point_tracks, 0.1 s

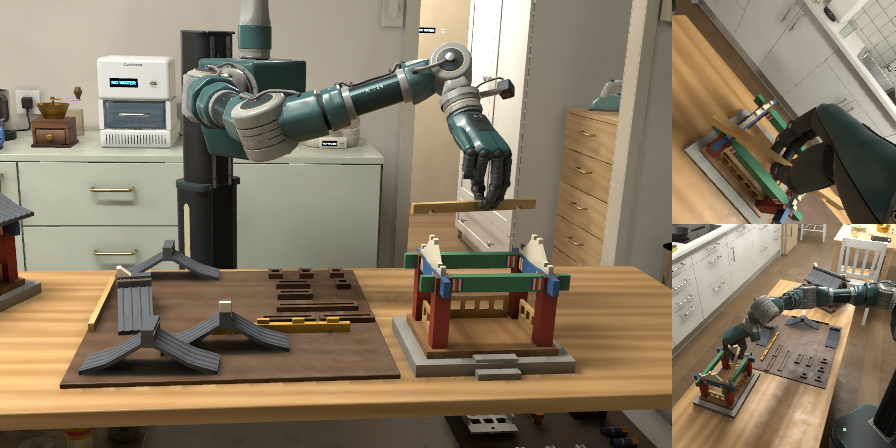R 235 -38 1178, -5 97 23, 41 23 -88, 5, tips 15 35 124, 24 56 125, 5 55 125, -10 43 56, -22 41 51. Base. Camera 480, 3 -97 -25
0: (491.3, 123.0, 1.150)
1: (479.3, 197.5, 1.189)
2: (488.7, 200.7, 1.166)
3: (0.015, 0.035, 0.124)
4: (0.024, 0.056, 0.125)
5: (0.005, 0.055, 0.125)
6: (-0.010, 0.043, 0.056)
7: (-0.022, 0.041, 0.051)
base: (0.000, 0.000, 0.000)

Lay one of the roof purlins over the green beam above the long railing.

0: (494.1, 128.3, 1.142)
1: (483.5, 203.5, 1.179)
2: (489.3, 206.2, 1.161)
3: (0.015, 0.049, 0.120)
4: (0.023, 0.050, 0.123)
5: (0.006, 0.047, 0.121)
6: (-0.010, 0.043, 0.055)
7: (-0.021, 0.041, 0.052)
